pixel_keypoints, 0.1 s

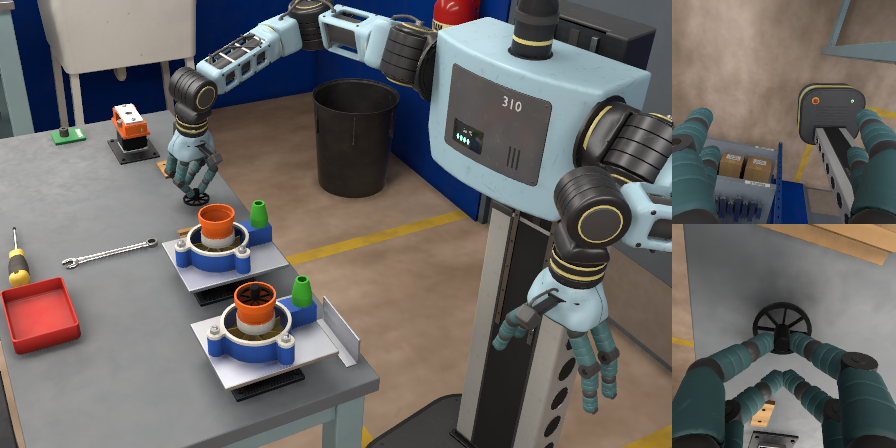R -294 -79 1560, -15 76 64, -73 35 -59, 9, tips 19 -14 130, 19 11 130, -19 4 131, -19 -7 131. L 260 167 930, -3 84 54, -64 -43 64, 112, tips 19 66 131, 19 -66 131, -19 -66 131, -19 66 131. Base. Camera 1682, 3 -84 -54

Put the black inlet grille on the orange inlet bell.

R355331482357406481348411484t500509496i500485493m500485492r500514493 L734587500672663500761753500 B500500500
